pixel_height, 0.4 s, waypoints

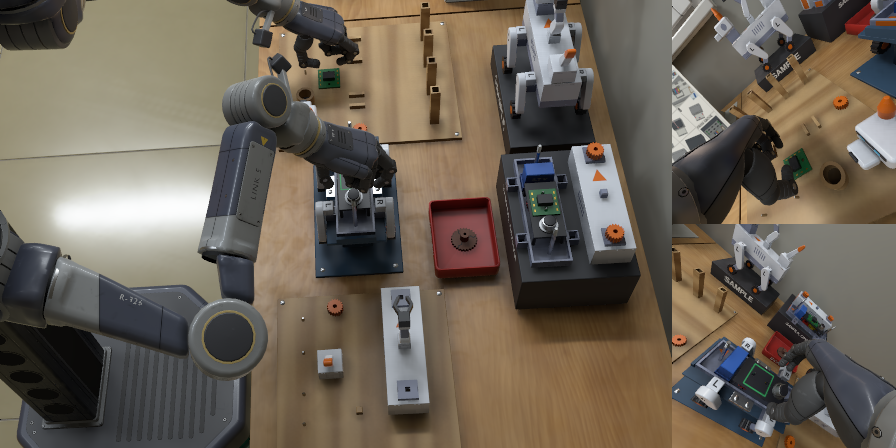R -46 1036 719, 0 100 0, 100 0 7, 57, tips 15 10 125, 23 82 125, 6 83 125, -10 41 61, -21 40 56. L -93 1146 1045, 5 100 -1, -100 5 -2, 15, tips 17 -26 106, 17 -69 108, 6 -43 74, -10 -40 66, -21 -39 59. Base. Camera 1181, -6 85 53, 100 7 0

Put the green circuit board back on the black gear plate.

R345214172500484500501t500501500i500501500m500500500r500500503l500499503 L328068028501500501499t500500500i499500500m500500500r500500500l500500500 B500500500
